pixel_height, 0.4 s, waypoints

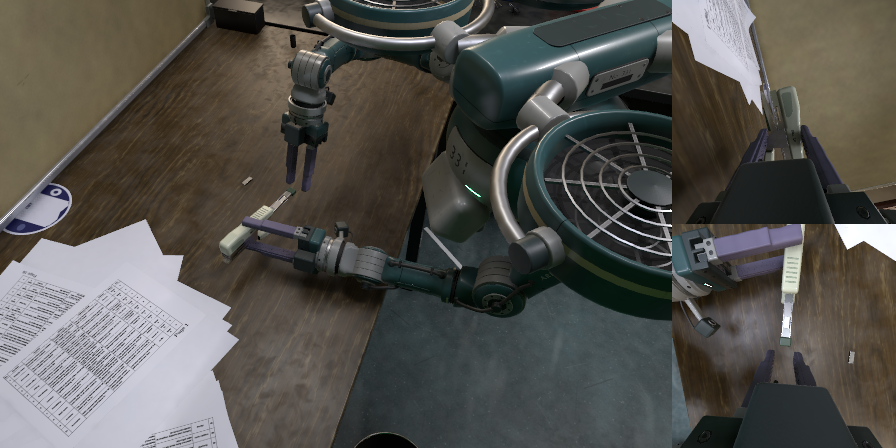R -76 750 776, -14 97 -20, -83 0 56, 27. L -159 758 646, -96 -4 29, 7 -99 10, 46. Camera 834, 0 75 66, 100 0 0

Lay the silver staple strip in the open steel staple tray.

R251166054519501487500 L249233077500500500491
